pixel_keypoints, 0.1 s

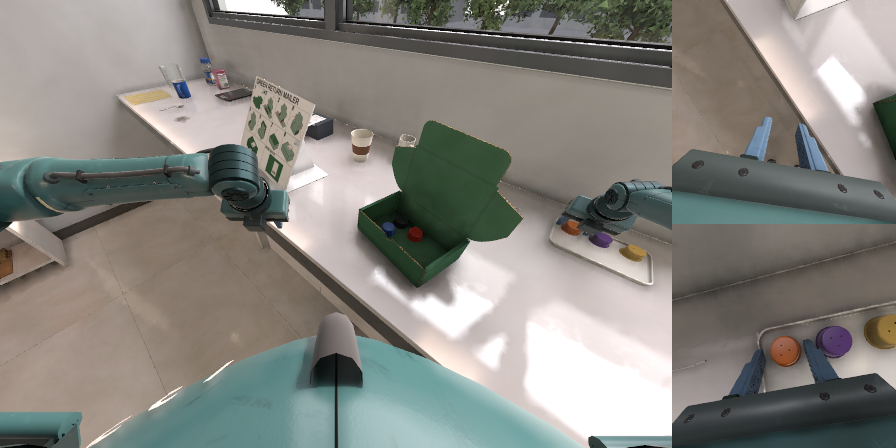R 689 6 647, 36 30 88, 74 49 -47, 53. L -151 -3 505, -6 32 95, 100 2 5, 34. Base. Head 0 46. Camera 1324, 0 -70 -72

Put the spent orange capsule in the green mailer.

R764480501725495493746508510 L417463501 B500500500
